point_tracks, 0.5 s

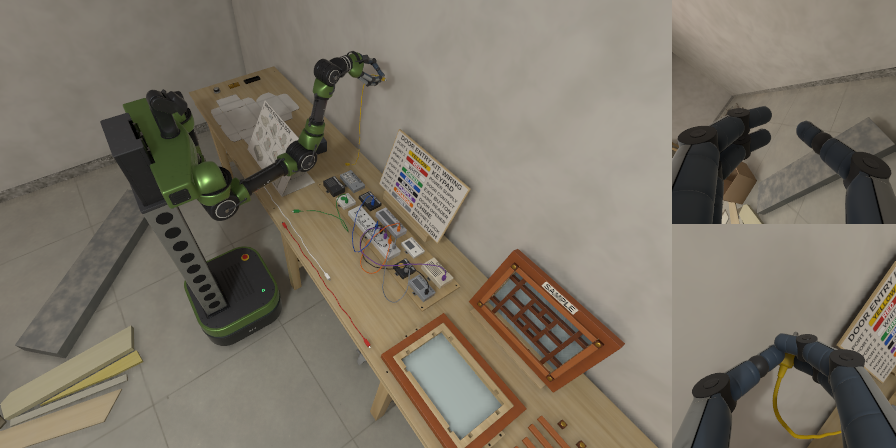R 170 -576 1423, 86 15 49, -13 99 -9, 0, tips 0 -8 144, 12 1 144, -12 14 147. L -1014 -618 1982, -96 7 25, 25 -6 97, 22, tips 0 20 145, 12 -20 147, -12 -19 147. Base. Camera 1360, 0 -62 -79
0: (352.9, 63.2, 1.365)
1: (379.1, 72.0, 1.424)
2: (378.5, 76.9, 1.423)
3: (0.000, -0.008, 0.144)
4: (0.012, 0.001, 0.144)
5: (-0.012, 0.014, 0.147)
10: (166.0, 105.0, 1.951)
11: (150.0, 109.4, 2.002)
12: (144.2, 107.6, 1.961)
13: (0.000, 0.020, 0.145)
14: (0.012, -0.020, 0.147)
15: (-0.012, -0.019, 0.147)
base: (0.000, 0.000, 0.000)

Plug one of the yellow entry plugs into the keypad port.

0: (352.8, 63.0, 1.364)
1: (379.0, 71.9, 1.424)
2: (378.4, 76.8, 1.422)
3: (0.000, -0.002, 0.141)
4: (0.012, -0.001, 0.143)
5: (-0.012, -0.001, 0.140)
10: (165.9, 104.9, 1.951)
11: (149.9, 109.3, 2.001)
12: (144.1, 107.5, 1.961)
13: (0.000, 0.019, 0.145)
15: (-0.012, -0.020, 0.147)
